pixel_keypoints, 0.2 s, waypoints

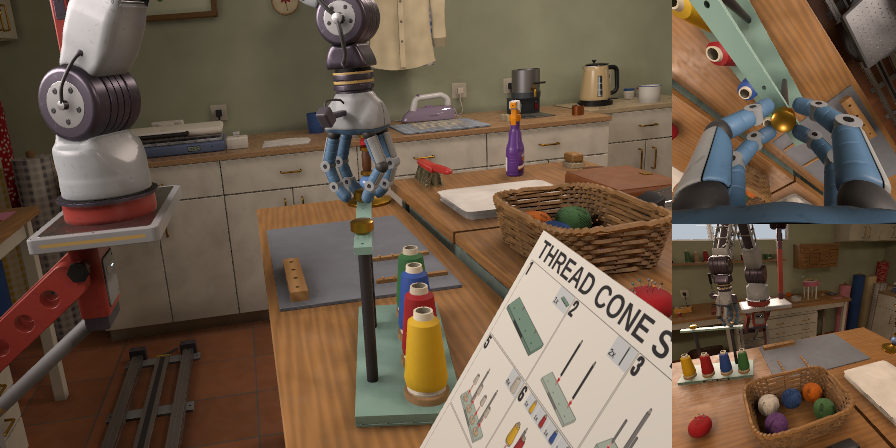R 40 -51 953, 9 96 27, -84 -7 54, 20, tips 18 -18 147, 18 18 146, -18 18 146, -18 -18 146. Base. Camera 458, -8 -96 -27

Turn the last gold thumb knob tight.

R519331500534450501516448499t500504500i500497500m500496500r500504500 B500500500
